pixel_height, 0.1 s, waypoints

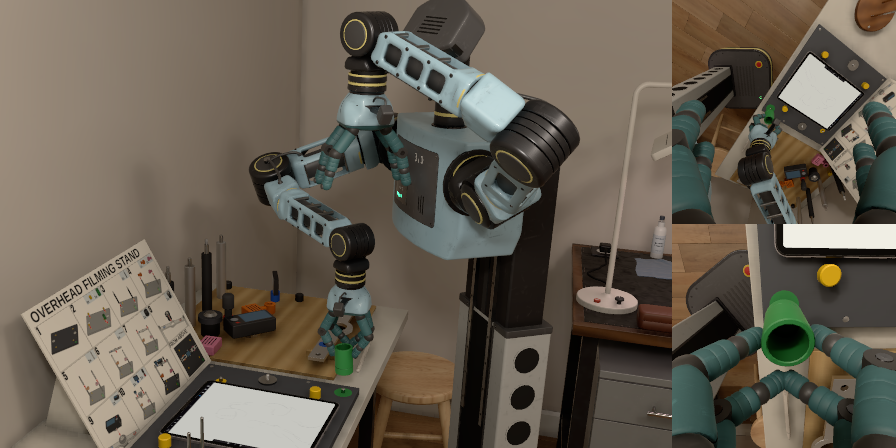R 48 713 1488, 0 100 0, -97 0 26, 27, tips 18 -19 129, 19 24 132, -19 5 125, -19 -4 125. L 54 308 1260, 0 100 0, -95 0 -31, 112, tips 19 66 131, 19 -66 131, -19 -66 131, -19 66 131. Base. Camera 820, 1 29 96, 100 -4 0

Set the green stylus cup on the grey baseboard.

R347360077501500507485t500540474i500442442m500463460r500537460 L362176512500501500500 B500500500
